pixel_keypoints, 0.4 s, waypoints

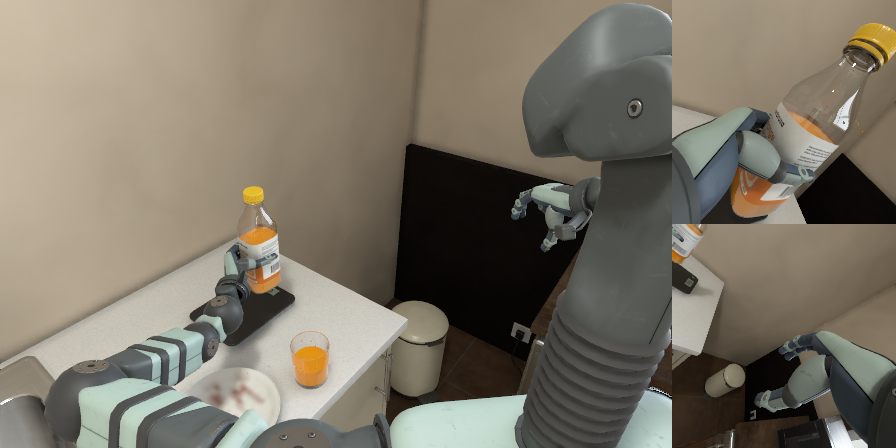R 334 8 759, -4 66 75, -32 -72 61, 62, tips 12 2 105, 20 76 106, 6 77 106, -8 34 55. L -165 57 971, 63 -35 69, 77 36 -53, 61, tips 14 -1 105, 17 -75 105, 3 -75 105, -11 -75 102. Camera 764, 0 -86 -51

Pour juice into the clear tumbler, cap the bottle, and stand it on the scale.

R725429499708531501681482497t500500500i500500500m500501500r500500500 L358589549409559560388544545t503467496i500517499m500512498r500505500
